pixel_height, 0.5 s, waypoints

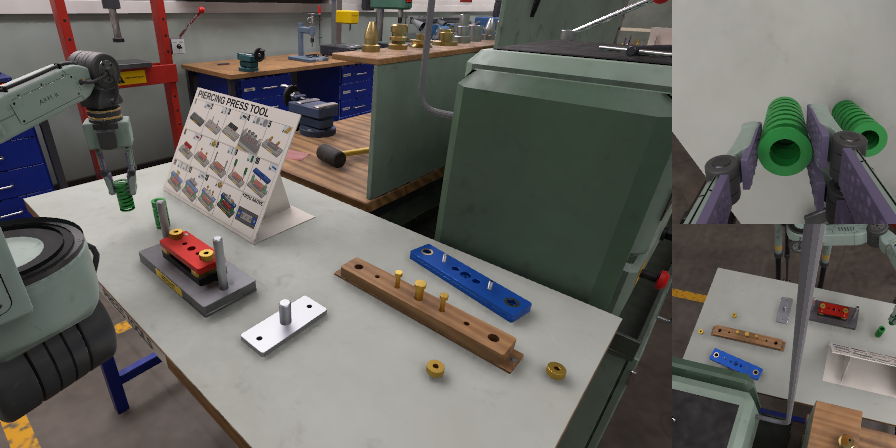R -474 376 874, -1 100 1, 94 0 33, 30. Base. Camera 485, 1 47 88, 100 -2 0

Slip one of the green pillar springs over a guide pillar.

R150161207499476499470
